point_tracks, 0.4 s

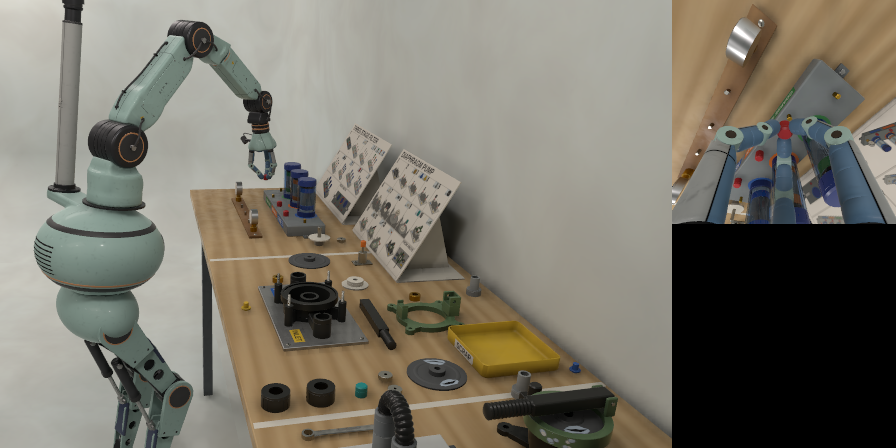R -243 -169 2250, 6 94 33, 94 -17 31, 13, tips 0 -14 146, 13 8 146, -12 7 146. Base. Camera 641, 5 -95 -30
0: (260.9, 139.5, 2.210)
1: (259.9, 174.5, 2.245)
2: (269.0, 173.1, 2.255)
3: (0.000, -0.014, 0.146)
4: (0.013, 0.008, 0.146)
5: (-0.012, 0.007, 0.146)
base: (0.000, 0.000, 0.000)

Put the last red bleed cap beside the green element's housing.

0: (267.9, 150.4, 2.221)
1: (269.5, 184.8, 2.258)
2: (275.2, 183.8, 2.262)
3: (0.000, -0.003, 0.141)
4: (0.000, 0.001, 0.139)
5: (0.001, -0.001, 0.139)
